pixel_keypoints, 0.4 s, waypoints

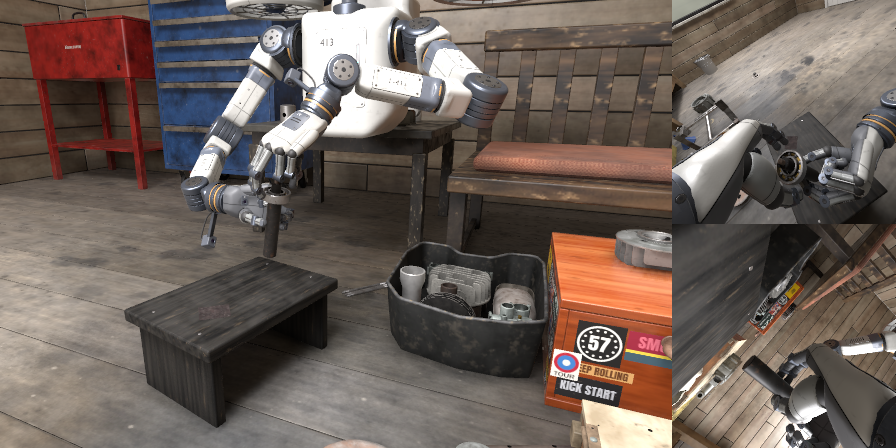R -118 -4 809, 42 25 -87, 90 -3 43, 20, tips 15 29 124, 24 64 125, 6 65 125, -10 43 56, -22 42 51. L -105 -68 777, -17 88 44, 67 -22 71, 65, tips 15 -7 124, 24 -86 125, 6 -86 125, -10 -40 66, -22 -40 59. Camera 497, 0 -96 -28

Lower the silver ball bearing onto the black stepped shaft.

R420472501429497506443496498t500524492i498488496m499487494r500500500l500500500 L477305464484405470446415462t500500500i500500500m500500500r500500500l501501501
